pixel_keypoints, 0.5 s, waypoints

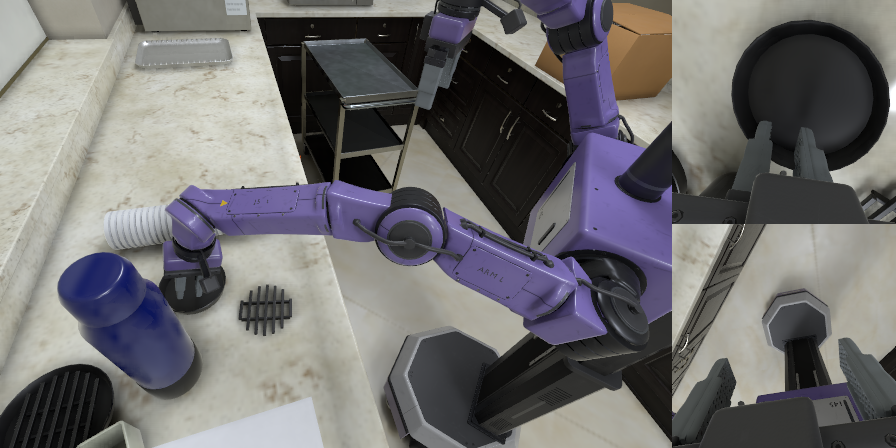R 180 -246 598, -7 67 74, 51 -61 61, 94. L -295 131 659, -34 71 62, 87 -2 50, 23. Camera 636, 7 -67 -74

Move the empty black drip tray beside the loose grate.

R619187500 L378509515
